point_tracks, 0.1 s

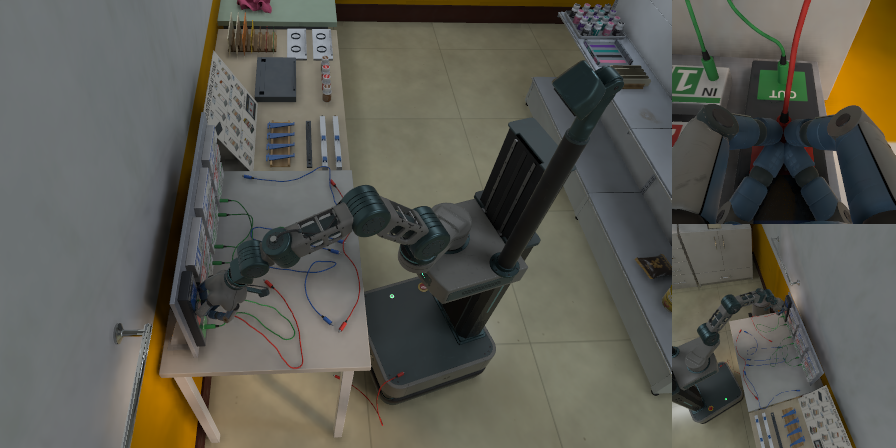R -340 229 1340, -56 56 61, -49 37 -79, 6, tips 0 -15 154, 14 0 154, 0 10 152, -10 0 152. Base. Camera 2189, 4 -61 -79
0: (226.7, 287.0, 1.267)
1: (211.0, 306.2, 1.351)
2: (204.2, 311.1, 1.330)
3: (0.000, -0.015, 0.154)
4: (0.014, 0.000, 0.154)
5: (0.000, 0.010, 0.152)
6: (-0.010, 0.000, 0.152)
base: (0.000, 0.000, 0.000)

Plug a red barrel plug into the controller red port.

0: (230.2, 287.7, 1.270)
1: (209.4, 306.6, 1.346)
2: (204.4, 310.2, 1.329)
3: (0.000, -0.008, 0.150)
4: (0.000, 0.000, 0.146)
5: (0.000, 0.000, 0.147)
6: (0.000, 0.000, 0.147)
